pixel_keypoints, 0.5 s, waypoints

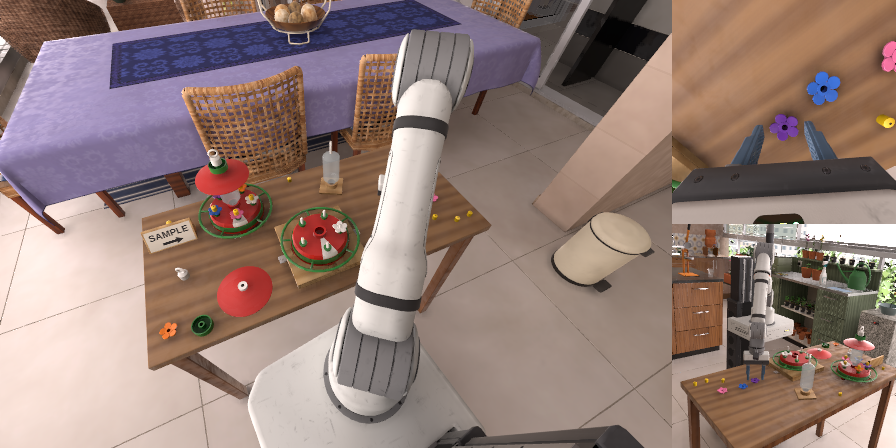R 183 -54 944, 0 61 79, 99 10 -7, 54. Base. Head -31 52. Camera 740, 0 -62 -79

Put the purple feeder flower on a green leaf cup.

R560440516549478513559480516 B500500500 E501500
